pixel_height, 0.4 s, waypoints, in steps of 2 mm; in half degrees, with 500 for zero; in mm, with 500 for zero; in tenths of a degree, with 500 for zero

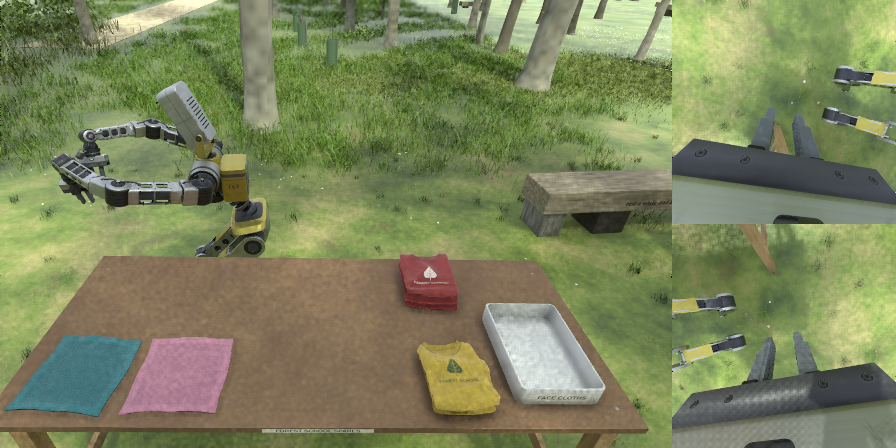R -1060 900 1699, 11 95 -28, -98 7 -16, 26. L -1034 902 1537, 2 95 30, 98 -7 16, 26. Base. Camera 1803, 1 54 84, 100 -2 0

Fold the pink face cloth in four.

R099181451 L087199451 B517501596
